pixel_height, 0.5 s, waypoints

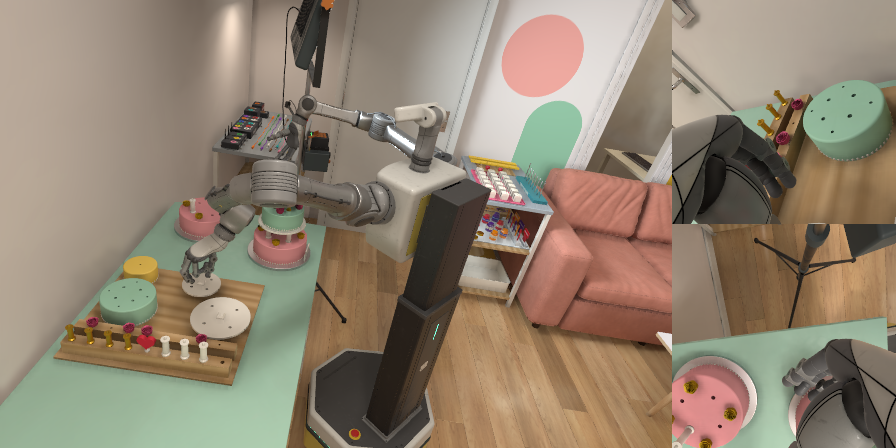R -161 687 1721, -69 41 -60, 31 91 27, 104, tips 9 -10 133, 25 112 135, 6 113 135, -11 113 131. L -291 861 1071, -4 100 -2, 78 4 62, 36, tips 14 -25 134, 25 -77 136, 7 -77 135, -11 -44 71. Base. Camera 1027, 7 50 86, 99 -15 0

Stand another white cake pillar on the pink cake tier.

Rt500500500i500500500r500500500 L203326153499469500499t500500500i500500499r500500500 B500500500
